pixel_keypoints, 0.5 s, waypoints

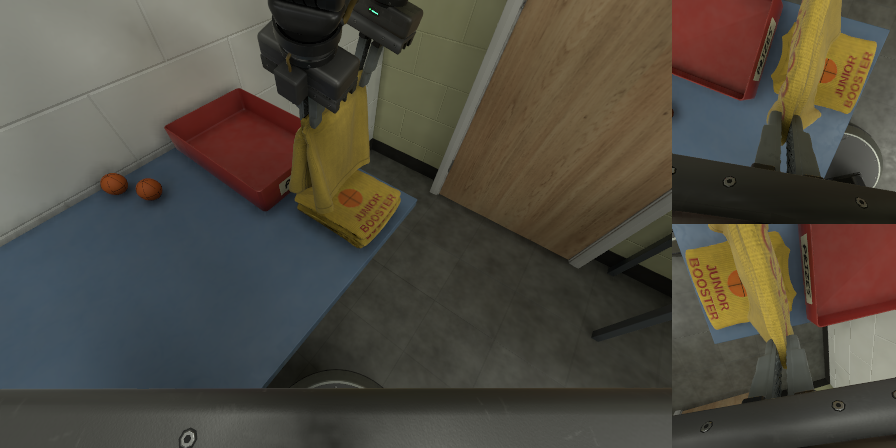R 44 -262 485, -21 47 86, -80 -58 12, 7. L -38 -164 415, -7 25 96, 82 57 -9, 7. Base. Head 0 54. Camera 1358, 0 -58 -81

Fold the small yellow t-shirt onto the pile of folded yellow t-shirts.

R546158498527283499518273498 L469233497478343499466331498 B500500469
